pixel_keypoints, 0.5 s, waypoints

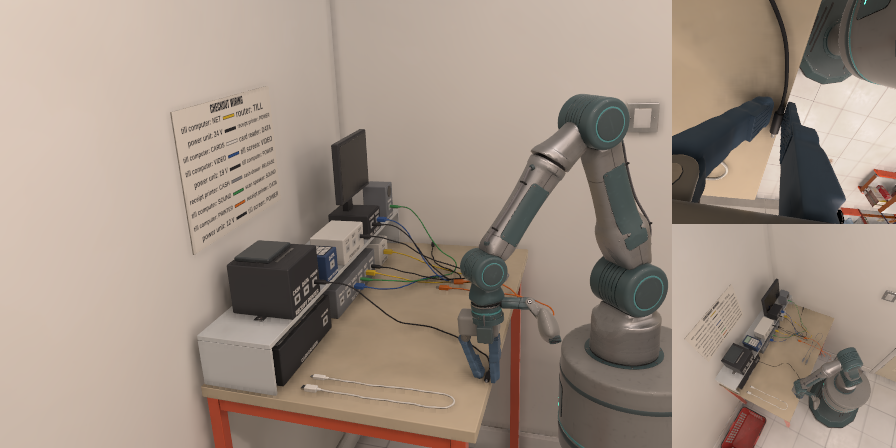R 339 328 1381, 14 95 29, 92 -1 -39, 15. Base. Camera 1594, -8 -95 -31

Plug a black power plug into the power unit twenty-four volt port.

R649648503647721502660722504 B500500500
